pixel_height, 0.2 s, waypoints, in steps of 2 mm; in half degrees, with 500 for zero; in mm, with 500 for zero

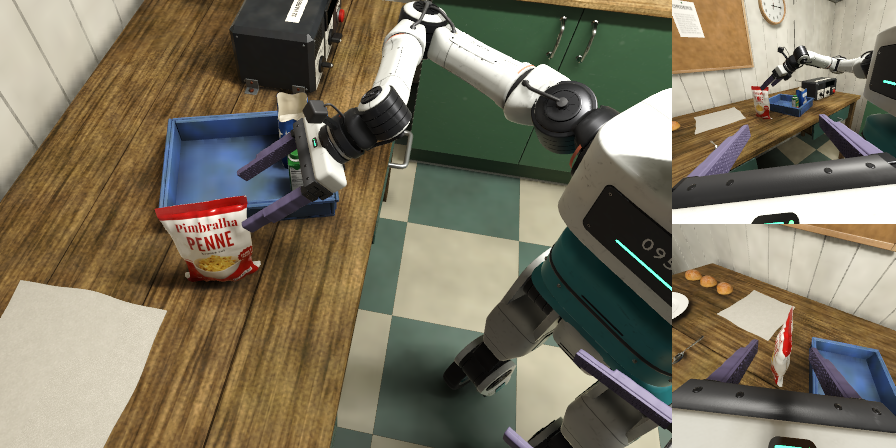R -140 677 520, -81 58 -14, -17 0 98, 95. L 262 655 192, -64 16 75, 75 -9 66, 128. Camera 1786, 0 82 57, 100 0 0

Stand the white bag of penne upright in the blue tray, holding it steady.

R230209542500498501491 L549398565
